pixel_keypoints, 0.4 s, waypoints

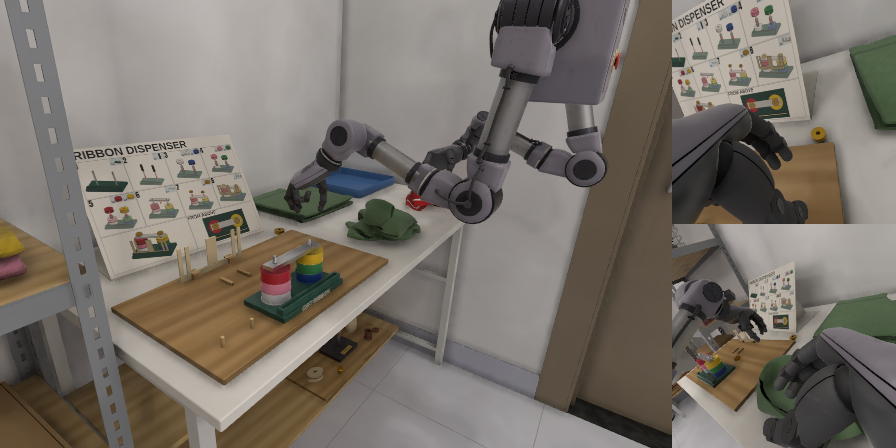R 293 -143 1144, -24 76 -61, -97 -12 23, 29, tips 15 25 125, 22 69 126, 5 69 125, -13 70 122, -33 70 109. L -69 -45 1029, 4 86 51, 99 4 -15, 43, tips 15 -18 125, 23 -76 125, 5 -76 125, -11 -40 66, -27 -38 59. Base. Camera 437, 3 -94 -35

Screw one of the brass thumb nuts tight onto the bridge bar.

R603386500607427501593424499t500500500i500500500m500499500r500500500l500500500 L457412550470472554445477524t500500500i500500500m500500500r500500500l500500500
